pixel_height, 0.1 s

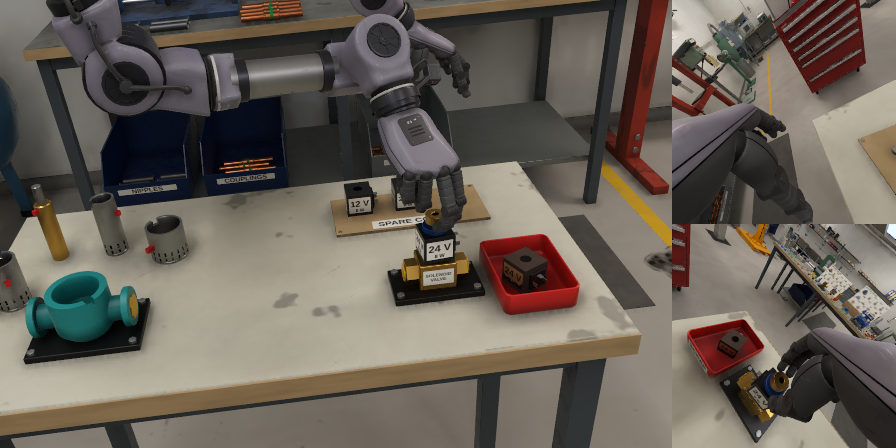R 91 468 748, -1 100 0, 48 0 -88, 36, tips 15 21 125, 23 73 125, 5 73 125, -11 40 62, -27 39 55. L 138 455 1119, 0 100 0, -95 0 -30, 96, tips 15 12 123, 26 -105 124, 5 -106 125, -16 -106 122, -40 -102 103. Camera 589, -4 54 84, 100 8 0

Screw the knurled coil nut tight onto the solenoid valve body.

R433211122501442499501t500500500i500500500m500500500r500500504l500499503 L433094134500500500500
